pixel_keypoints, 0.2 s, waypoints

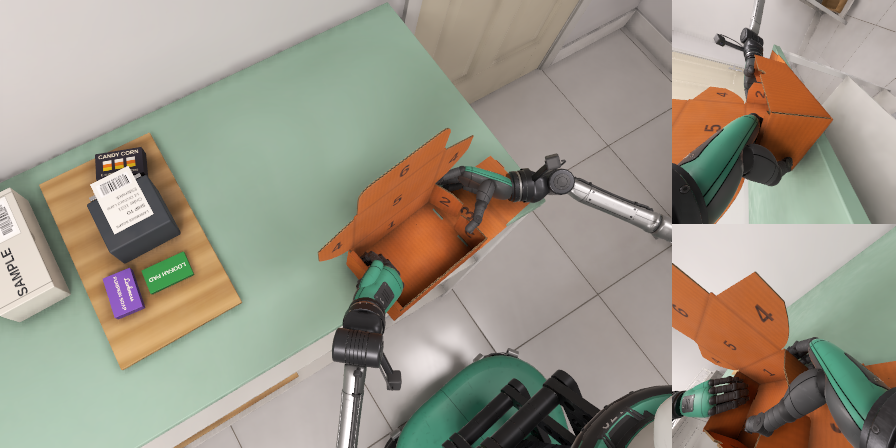R 204 -31 977, -75 65 -13, -65 -69 32, 96, tips 34 -17 119, 21 98 125, 4 98 125, -12 97 121, -28 94 107. L 56 105 952, -33 -13 93, -78 59 -20, 4, tips 14 -39 122, 21 -58 124, 4 -59 124, -12 -60 122, -28 -60 109. Base. Camera 962, 2 -35 -94

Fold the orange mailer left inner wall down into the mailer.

R648419508626510509582448506t481501501i500498500m500498500r500499500l500499500 L559611519526590517534581516t502490497i500503500m500502500r500503499l500500500 B500500500
